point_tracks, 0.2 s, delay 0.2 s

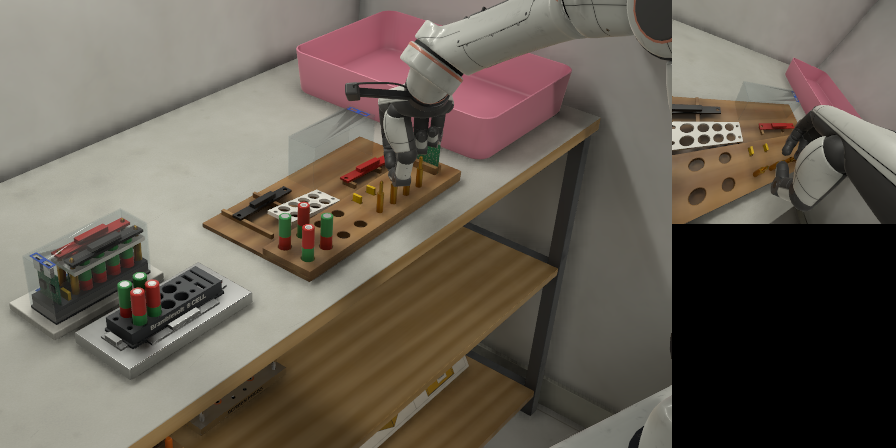R 93 -76 1531, -3 84 54, -10 -54 84, 3, tips 25 49 155, 26 85 156, 9 62 106, -14 57 94, -30 56 85. Camera 1604, 4 -84 -54
0: (399.2, 106.5, 1.467)
1: (395.1, 178.9, 1.522)
2: (392.8, 171.5, 1.541)
3: (0.025, 0.049, 0.155)
4: (0.026, 0.085, 0.156)
5: (0.009, 0.062, 0.106)
6: (-0.014, 0.057, 0.094)
7: (-0.030, 0.056, 0.085)

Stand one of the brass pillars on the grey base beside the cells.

0: (399.0, 106.5, 1.466)
1: (394.7, 178.4, 1.523)
2: (392.8, 172.1, 1.539)
3: (0.025, 0.055, 0.155)
4: (0.027, 0.078, 0.157)
5: (0.008, 0.062, 0.106)
